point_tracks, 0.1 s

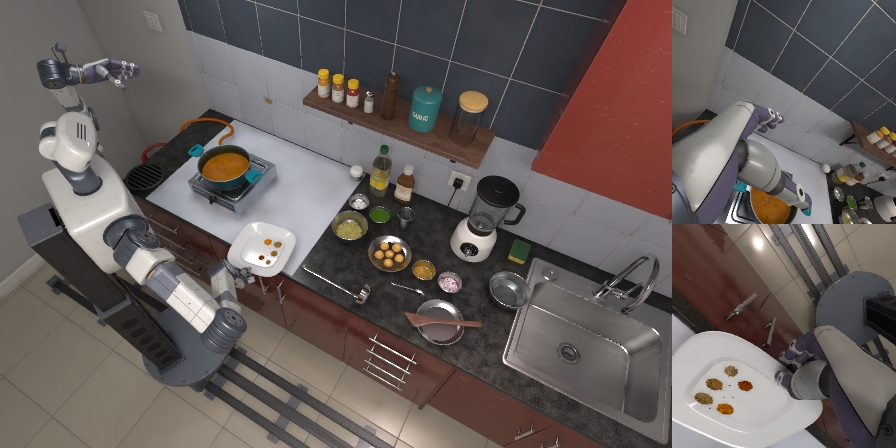R -348 180 1583, 24 -43 87, -13 88 46, 0, tips 16 48 122, 21 62 125, 4 63 124, -13 63 121, -27 63 109. L -718 -509 1374, 92 30 27, -7 78 -63, 96, tips 15 12 123, 21 -106 124, 4 -106 125, -13 -107 122, -28 -104 102. Base. Camera 2275, 1 -60 -80
0: (234.0, 284.8, 1.478)
1: (247.9, 265.8, 1.578)
2: (247.8, 270.0, 1.587)
3: (0.016, 0.048, 0.122)
4: (0.021, 0.062, 0.125)
5: (0.004, 0.063, 0.124)
6: (-0.013, 0.063, 0.121)
7: (-0.027, 0.063, 0.109)
10: (90.8, 62.2, 1.342)
11: (121.5, 85.6, 1.338)
12: (134.7, 67.4, 1.411)
13: (0.015, 0.012, 0.123)
14: (0.021, -0.106, 0.124)
15: (0.004, -0.106, 0.125)
16: (-0.013, -0.107, 0.122)
17: (-0.028, -0.104, 0.102)
base: (0.000, 0.000, 0.000)

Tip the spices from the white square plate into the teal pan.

0: (234.0, 284.7, 1.478)
1: (247.9, 265.4, 1.577)
2: (247.8, 270.3, 1.588)
3: (0.016, 0.045, 0.122)
4: (0.021, 0.065, 0.125)
5: (0.004, 0.066, 0.124)
6: (-0.013, 0.067, 0.120)
7: (-0.027, 0.067, 0.109)
10: (90.9, 62.2, 1.343)
11: (121.6, 85.6, 1.339)
12: (134.7, 67.4, 1.411)
